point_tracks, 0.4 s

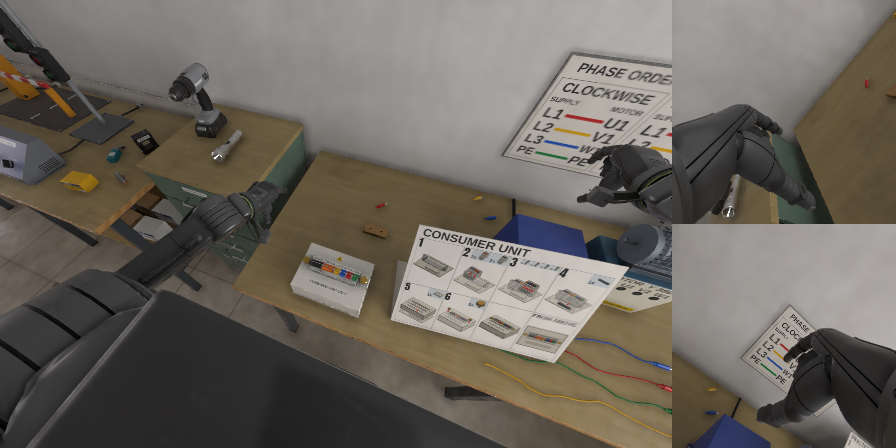R 452 -80 441, 17 15 97, 33 -94 9, 42, tips 13 2 104, 13 77 105, 5 37 63, -8 34 56, -18 33 50. L -155 -49 643, 3 23 97, -44 88 -19, 54, tips 13 6 104, 12 -85 105, 6 -36 62, -8 -34 56, -18 -33 50. Base. Head 22 55. Camera 1508, 0 -57 -82
0: (664.0, 147.8, 0.324)
1: (584.1, 194.1, 0.438)
2: (592.3, 162.0, 0.443)
3: (0.013, 0.002, 0.104)
4: (0.013, 0.077, 0.105)
5: (0.005, 0.037, 0.063)
6: (-0.008, 0.034, 0.056)
7: (-0.018, 0.033, 0.050)
10: (260.3, 187.0, 0.526)
11: (268.5, 216.6, 0.636)
12: (282.3, 191.9, 0.650)
13: (0.013, 0.006, 0.104)
14: (0.012, -0.085, 0.105)
15: (0.006, -0.036, 0.062)
16: (-0.008, -0.034, 0.056)
17: (-0.018, -0.033, 0.050)
base: (0.000, 0.000, 0.000)
head: (0.383, 0.960)

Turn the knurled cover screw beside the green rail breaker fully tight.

0: (664.0, 147.8, 0.324)
1: (584.1, 194.0, 0.438)
2: (592.4, 162.1, 0.444)
3: (0.013, 0.003, 0.105)
7: (-0.018, 0.033, 0.051)
10: (258.2, 185.6, 0.526)
11: (266.6, 215.1, 0.636)
12: (280.3, 190.4, 0.650)
13: (0.013, 0.006, 0.105)
16: (-0.008, -0.034, 0.055)
17: (-0.017, -0.033, 0.049)
